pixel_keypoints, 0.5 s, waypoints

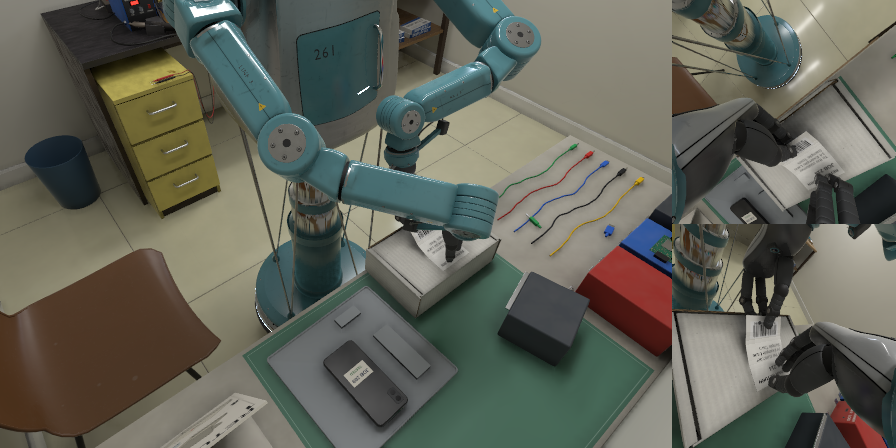R 221 49 844, 4 72 69, 31 -67 67, 17, tips 15 30 125, 21 63 125, 4 63 125. L 173 -5 895, 49 87 3, 46 -23 -86, 0, tips 15 -40 124, 21 -50 125, 4 -53 124. Base. Camera 749, 0 -68 -73

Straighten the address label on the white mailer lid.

R622475520612555514615531519t500500500i500500500m500500500 L555418500t501490496i499506498m500501499
